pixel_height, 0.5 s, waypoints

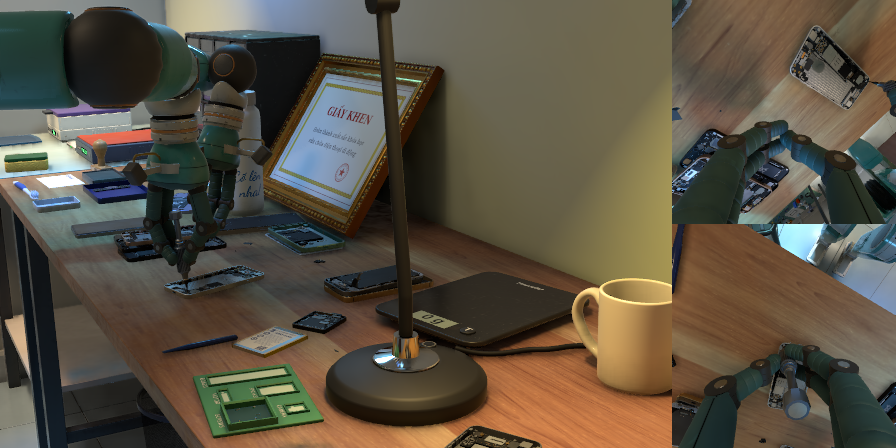R -206 327 1159, 1 100 0, -83 0 55, 3, tips 0 -10 144, 12 9 146, -12 11 145. L -202 335 1324, -20 95 -24, -33 -29 -90, 0, tips 0 4 144, 12 -4 147, -12 -5 146. Base. Camera 391, -1 25 97, 100 2 0

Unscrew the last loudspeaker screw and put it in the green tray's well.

R182250066500500500497t500517491i500490495m500483492 L204225056t500498500i500501500m500501500 B500500500
